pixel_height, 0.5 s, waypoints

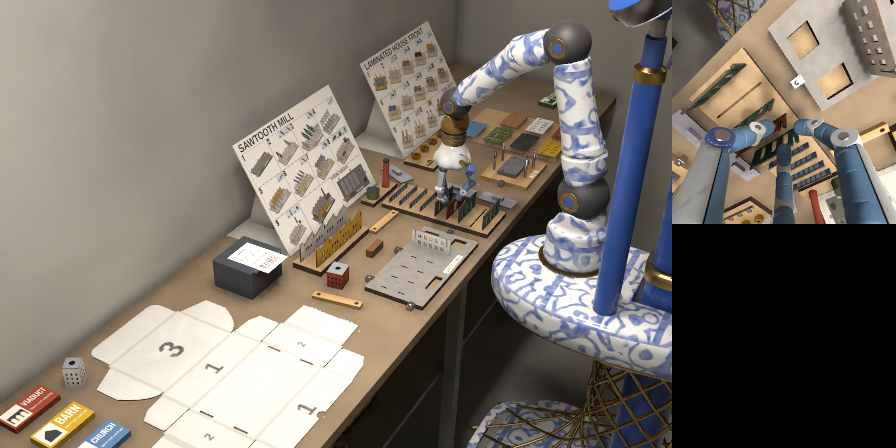R 274 1106 1903, 0 100 0, -99 0 15, 27, tips 0 -21 147, 19 11 147, -18 10 146. Base. Camera 1180, -1 53 85, 100 1 0

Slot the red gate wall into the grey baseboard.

R455186069499546501501t500500500i500500500m500500500 B500500500
